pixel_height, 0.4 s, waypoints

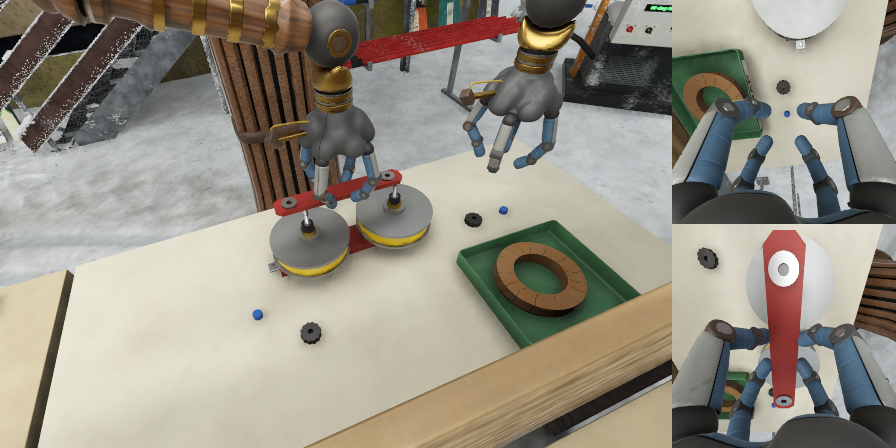R -18 438 508, 0 100 0, 42 0 91, 52, tips 0 -37 177, 34 3 176, 3 34 176, -34 -3 176. L 320 428 584, 0 100 1, -84 0 55, 58, tips 0 39 179, 38 0 179, 0 -38 179, -38 0 179. Base. Camera 627, -4 73 69, 100 6 0

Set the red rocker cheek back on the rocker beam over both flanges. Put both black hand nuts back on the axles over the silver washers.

R351185176500500500485t502518491i479480489m481479488r520519490 L499154199500500500501t500500500i500500500m500499500r500500500 B500500500
